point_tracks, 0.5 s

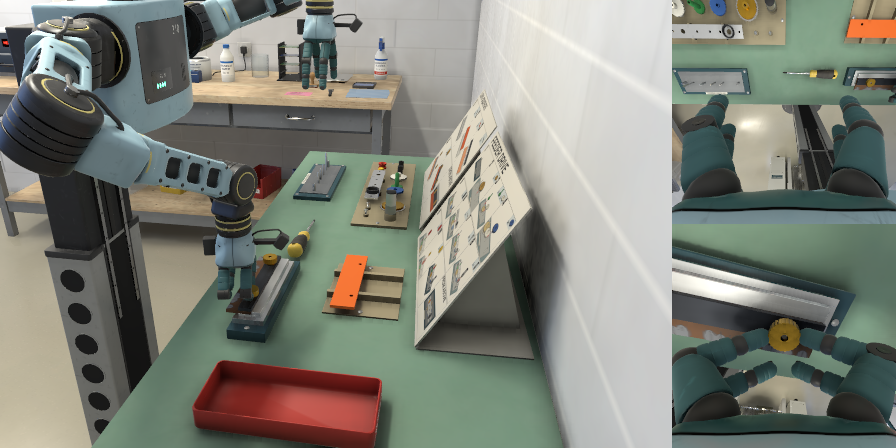R -170 133 999, 0 91 42, 6 42 -91, 23, tips 19 -19 109, 19 20 109, -19 15 106, -19 -15 106. L -35 -325 1251, 0 91 41, -18 41 -90, 112, tips 19 66 131, 19 -66 131, -19 -66 131, -19 66 131. Base. Camera 577, 0 -91 -41
0: (233.9, 237.0, 0.949)
1: (240.3, 291.3, 1.019)
2: (238.0, 304.4, 0.980)
3: (0.019, -0.019, 0.109)
4: (0.019, 0.020, 0.109)
5: (-0.019, 0.015, 0.106)
6: (-0.019, -0.015, 0.106)
10: (318.9, 19.8, 1.202)
11: (313.1, 82.3, 1.192)
12: (325.0, 72.0, 1.310)
13: (0.019, 0.066, 0.131)
14: (0.019, -0.066, 0.131)
15: (-0.019, -0.066, 0.131)
16: (-0.019, 0.066, 0.131)
base: (0.000, 0.000, 0.000)

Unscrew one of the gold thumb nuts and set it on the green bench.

0: (243.1, 241.5, 0.933)
1: (239.8, 302.1, 0.985)
2: (255.3, 303.7, 0.981)
3: (0.019, -0.016, 0.107)
4: (0.019, 0.015, 0.106)
10: (319.2, 19.8, 1.202)
11: (313.4, 82.3, 1.192)
12: (325.3, 72.0, 1.310)
